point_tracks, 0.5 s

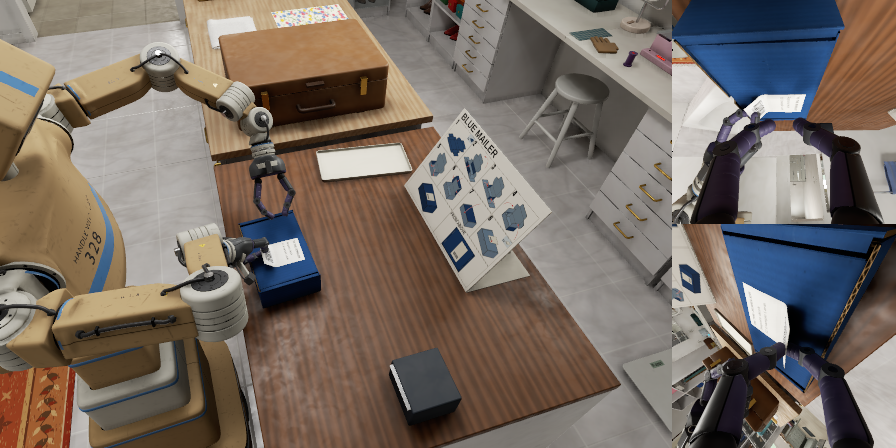R -186 69 1151, 40 3 91, -73 62 30, 0, tips 0 -5 146, 0 7 146. L -152 -30 1181, 22 97 9, 94 -23 24, 20, tips 0 19 146, 0 -18 147. Base. Camera 1865, 1 -67 -75
0: (232.4, 251.8, 1.041)
1: (264.1, 247.9, 1.148)
2: (258.7, 252.6, 1.154)
3: (0.000, -0.005, 0.146)
4: (0.000, 0.007, 0.146)
10: (265.9, 165.9, 1.169)
11: (283.9, 209.7, 1.185)
12: (269.1, 213.1, 1.176)
13: (0.000, 0.019, 0.146)
14: (0.000, -0.018, 0.147)
base: (0.000, 0.000, 0.000)

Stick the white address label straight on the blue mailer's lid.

0: (232.2, 252.0, 1.040)
1: (263.9, 248.1, 1.147)
2: (258.5, 252.8, 1.153)
3: (0.000, 0.004, 0.141)
4: (0.000, -0.009, 0.139)
10: (271.1, 179.7, 1.166)
11: (289.2, 223.4, 1.182)
12: (274.2, 227.0, 1.173)
